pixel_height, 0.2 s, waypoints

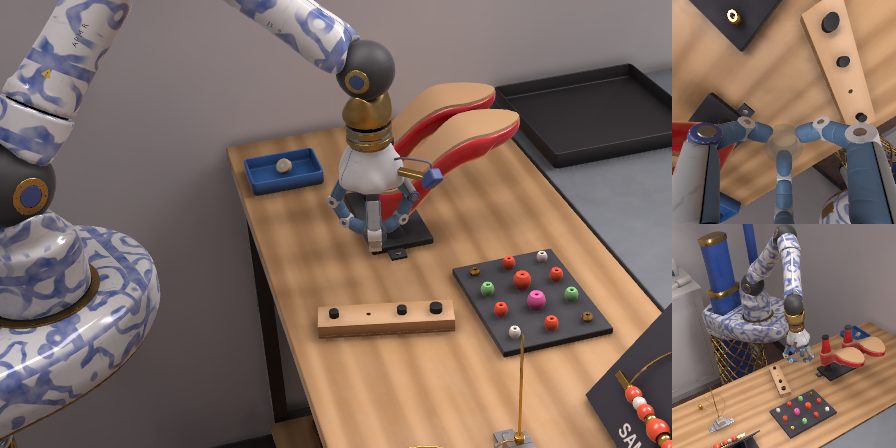R -2 781 1186, 0 100 2, -87 1 -50, 27, tips 0 -22 132, 18 11 132, -19 11 132. Camera 857, -4 54 84, 100 7 0

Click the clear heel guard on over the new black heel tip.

R375199123500500500485t500522483i471483472m530482470
